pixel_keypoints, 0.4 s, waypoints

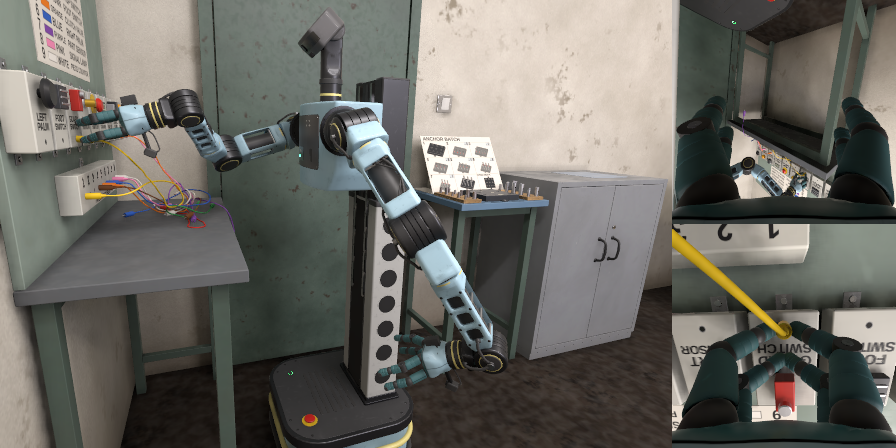R -554 -206 848, -92 30 -24, 31 21 -93, 8, tips 20 -12 129, 19 12 129, -19 5 128, -19 -4 127. L 139 324 909, -84 26 48, -39 33 -86, 112, tips 19 66 131, 19 -66 131, -19 -66 131, -19 66 131. Base. Camera 1101, 2 -97 -24

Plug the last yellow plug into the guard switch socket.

R309343503253360499250360507t499523488i499466477m500472480r500526481 L605695499549731499563677499t500500500r500500500 B500500500
